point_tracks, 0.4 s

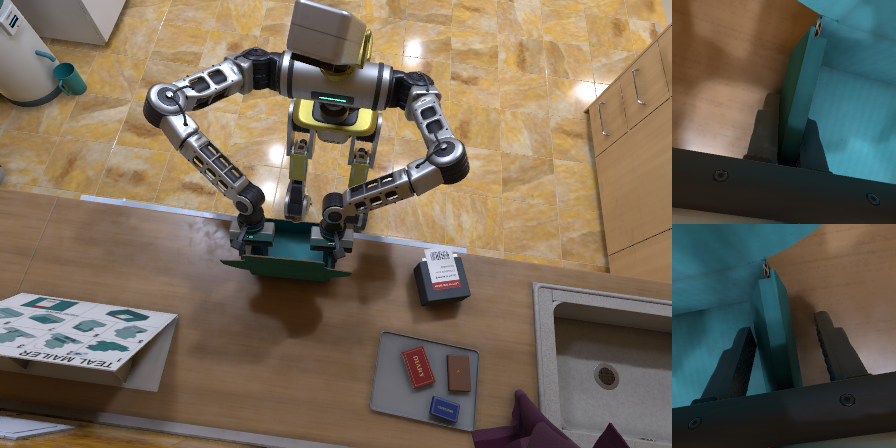R -226 97 1124, -7 75 66, -100 -6 -3, 50. L -18 112 1138, -7 73 68, -100 -7 -3, 10. Base. Camera 1120, 5 -37 -93
0: (250.8, 225.7, 1.046)
1: (266.6, 258.7, 1.125)
2: (241.2, 257.2, 1.123)
10: (331.4, 232.4, 1.056)
11: (323.3, 262.3, 1.138)
12: (333.8, 263.0, 1.139)
base: (0.000, 0.000, 0.000)

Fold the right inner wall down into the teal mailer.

0: (250.6, 225.9, 1.046)
1: (258.8, 258.4, 1.125)
2: (248.6, 257.8, 1.124)
10: (331.1, 232.9, 1.063)
11: (323.6, 263.7, 1.142)
12: (333.5, 264.2, 1.143)
